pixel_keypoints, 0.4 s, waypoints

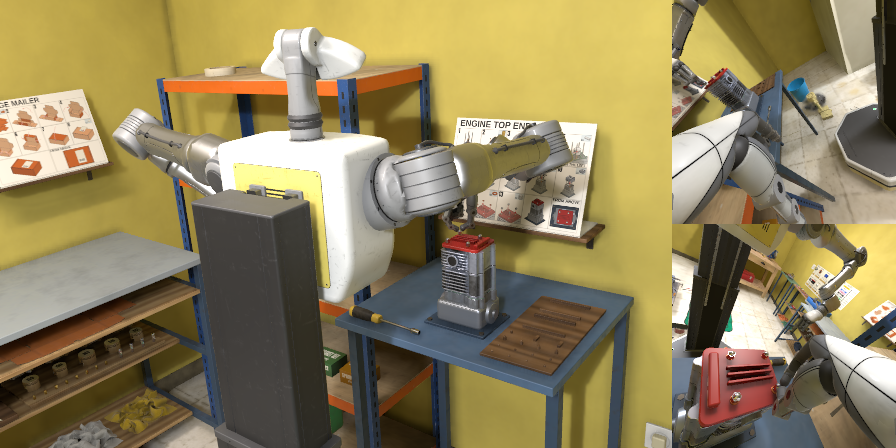R 332 16 1714, 1 96 27, -99 4 -11, 0, tips 18 43 122, 19 61 123, 7 49 68, -12 46 60. L -135 178 1748, 8 95 31, -93 -4 36, 74, tips 9 10 133, 16 -112 134, 6 -47 81, -11 -43 72. Base. Camera 817, -8 -95 -31

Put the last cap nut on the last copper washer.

R627443495627509496620507501t500507498i501491496m500499500r500500500 L446534500434593501467597499t500500500i500500500m500500500r500500500 B500500500
